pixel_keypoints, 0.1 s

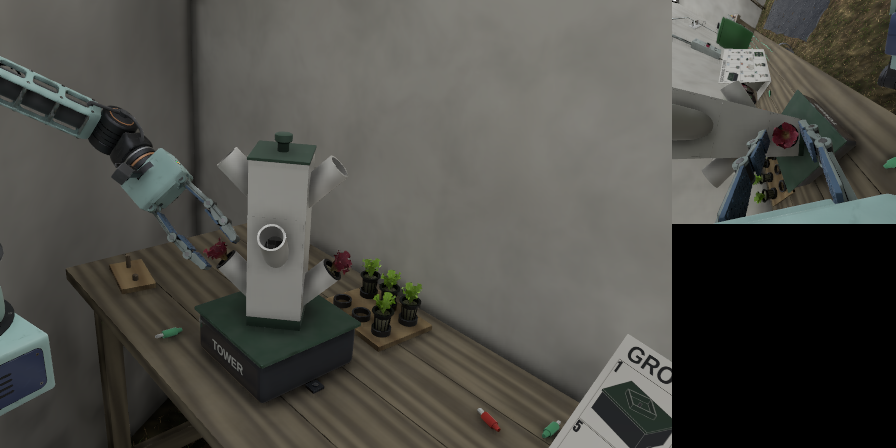R -203 36 1008, 67 71 -20, -73 69 -1, 53. Base. Camera 653, 7 -91 -40

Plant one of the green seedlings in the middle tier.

R324437507384490510352534508 B500500500
